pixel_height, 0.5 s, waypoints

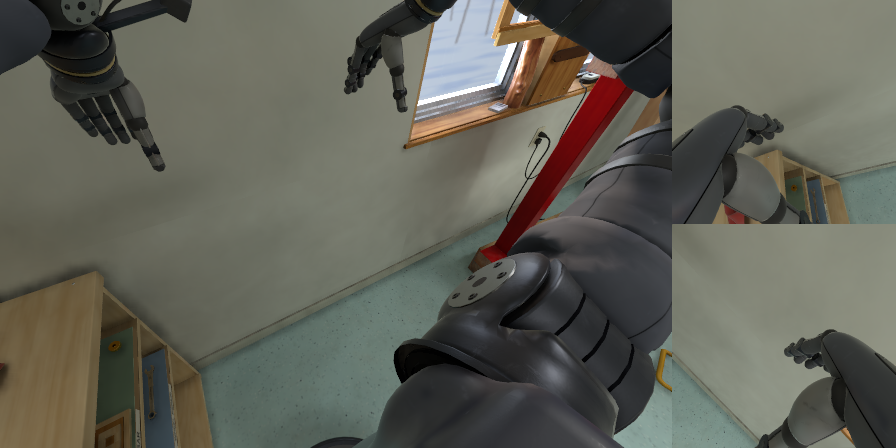R 67 181 495, 0 100 0, -69 0 72, 96, tips 15 -12 123, 21 106 124, 4 106 125, -13 107 122, -28 104 102. L -286 208 366, 0 100 0, 69 0 -72, 96, tips 15 12 123, 21 -106 124, 4 -106 125, -13 -107 122, -28 -104 102. Base. Head -44 45. Camera 614, 0 71 70, 100 0 0

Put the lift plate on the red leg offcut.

R372094433500500500500 L141146407500500500500 B500500571
